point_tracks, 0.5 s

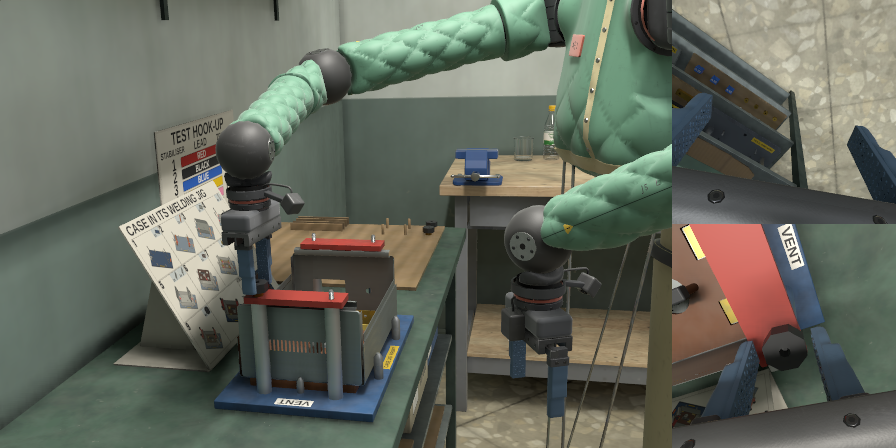R -124 90 1213, 6 97 24, -37 25 -90, 44. L 271 221 1047, 4 97 24, 18 23 -96, 110. Base. Camera 583, -4 -97 -24
0: (249.6, 206.1, 1.184)
1: (265.2, 274.1, 1.242)
2: (246.7, 286.8, 1.185)
10: (536.6, 302.7, 1.018)
11: (556.2, 408.2, 0.985)
12: (515.5, 366.4, 1.109)
base: (0.000, 0.000, 0.000)

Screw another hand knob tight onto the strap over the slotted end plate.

0: (255.0, 181.5, 1.196)
1: (269.0, 250.0, 1.254)
2: (252.4, 261.4, 1.196)
10: (536.4, 303.1, 1.018)
11: (556.1, 408.6, 0.985)
12: (515.4, 366.8, 1.109)
